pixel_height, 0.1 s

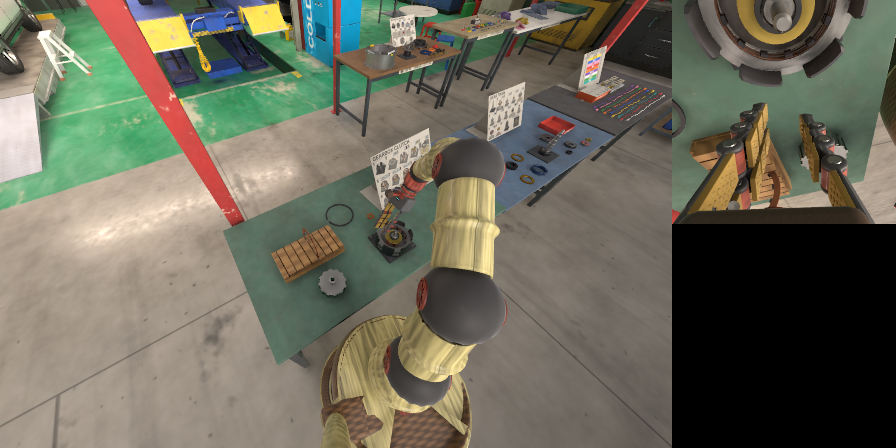R 200 780 549, -38 89 -26, 37 -11 -92, 31. Base. Camera 935, 0 81 59, 100 0 0

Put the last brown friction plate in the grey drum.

R373226154480522508500 B500500500
